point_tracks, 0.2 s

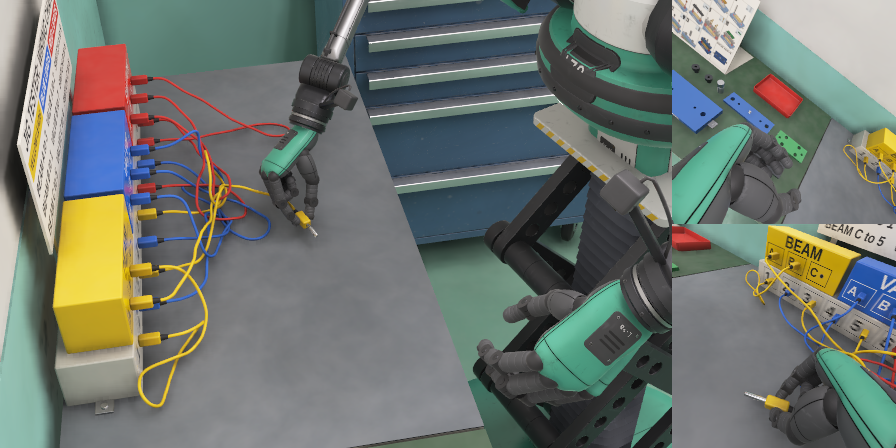R -57 -14 1464, 24 92 31, -87 34 -35, 3, tips 15 33 124, 16 56 125, 7 45 64, -10 41 57, -21 41 51. L 155 101 860, -46 4 89, 54 -78 31, 25, tips 15 -26 124, 21 -67 126, 4 -67 125, -12 -68 122, -27 -69 109. Base. Camera 939, -3 -78 -62
0: (279.4, 141.9, 1.426)
1: (305.3, 211.8, 1.468)
2: (292.5, 216.7, 1.460)
3: (0.015, 0.033, 0.124)
4: (0.016, 0.056, 0.125)
5: (0.007, 0.045, 0.064)
6: (-0.010, 0.041, 0.057)
7: (-0.021, 0.041, 0.051)
10: (595.6, 343.0, 0.753)
11: (515.2, 312.8, 0.867)
12: (491.4, 353.0, 0.853)
13: (0.015, -0.026, 0.124)
14: (0.021, -0.067, 0.126)
15: (0.004, -0.067, 0.125)
16: (-0.012, -0.068, 0.122)
17: (-0.027, -0.069, 0.109)
base: (0.000, 0.000, 0.000)

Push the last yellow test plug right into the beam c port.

0: (278.6, 132.6, 1.436)
1: (306.1, 201.0, 1.480)
2: (295.6, 205.9, 1.472)
3: (0.017, 0.049, 0.118)
4: (0.019, 0.041, 0.119)
5: (0.007, 0.045, 0.063)
6: (-0.010, 0.042, 0.056)
10: (595.4, 343.2, 0.753)
11: (515.1, 312.7, 0.867)
12: (491.2, 353.3, 0.853)
17: (-0.027, -0.070, 0.109)
